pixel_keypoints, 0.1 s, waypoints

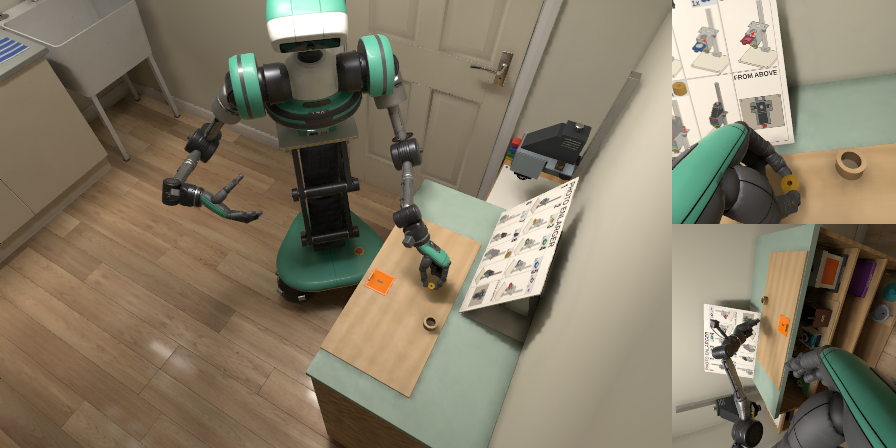R -253 -82 1264, 90 -44 7, 42 90 13, 96, tips 15 -12 123, 21 106 124, 4 106 125, -13 107 122, -28 104 102. L 281 177 1275, -8 89 45, -96 -18 19, 6, tips 15 -32 124, 15 -61 126, 7 -45 64, -10 -41 56, -21 -41 52. Base. Camera 2064, -4 -59 -81

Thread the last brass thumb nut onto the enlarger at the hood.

R375482500404429500422483500t500500500i500500500 L602536499591588499596590500t501490497i501510497m500500500r500498499l500500500 B496504500
